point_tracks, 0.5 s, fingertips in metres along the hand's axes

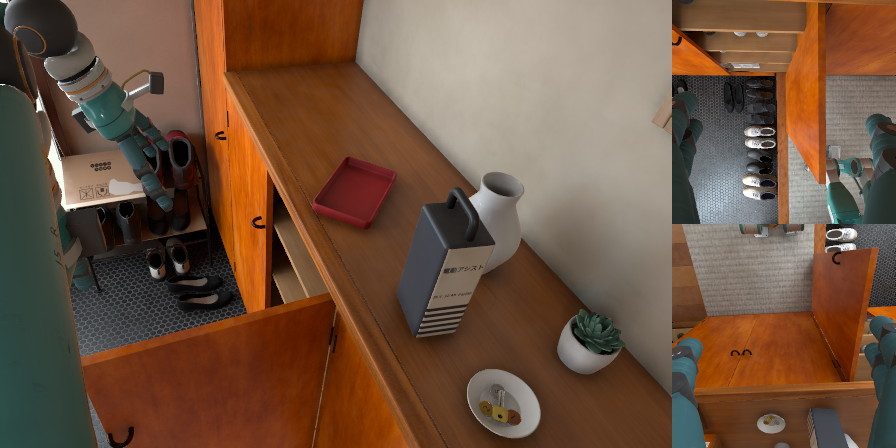R -216 99 399, -11 73 67, -39 -65 65, 126, tips 0 -75 146, 12 74 147, -12 74 147. L -262 -79 725, 32 63 71, 34 62 -71, 126, tips 0 75 145, 12 -74 147, -12 -74 147. Camera 1601, 11 -73 -67
0: (22.9, 239.8, 0.318)
1: (74.3, 426.8, 0.351)
2: (67.8, 278.8, 0.446)
3 thumb: (0.000, -0.075, 0.146)
4 index: (0.012, 0.074, 0.147)
5 middle: (-0.012, 0.074, 0.147)
10: (105.9, 105.1, 0.640)
11: (162.7, 198.9, 0.673)
12: (154.5, 144.9, 0.776)
13 thumb: (0.000, 0.075, 0.145)
14 index: (0.012, -0.074, 0.147)
15 middle: (-0.012, -0.074, 0.147)

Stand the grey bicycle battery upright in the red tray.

0: (23.6, 240.1, 0.318)
1: (74.7, 426.9, 0.352)
2: (68.1, 279.1, 0.447)
10: (165.9, 168.4, 0.685)
11: (238.8, 238.1, 0.709)
12: (225.5, 180.9, 0.814)
